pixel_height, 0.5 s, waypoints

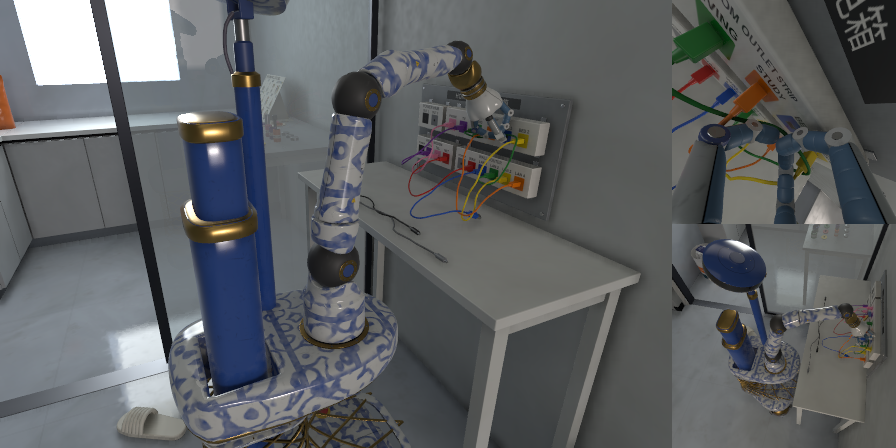R 431 215 1091, 61 77 20, 63 -31 -71, 3, tips 0 -14 133, 0 0 125, -10 9 133. Base. Camera 443, 0 39 92, 100 1 0

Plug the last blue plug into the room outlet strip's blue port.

R501135228500500500529t500491500i528515511m494501501 B500500500
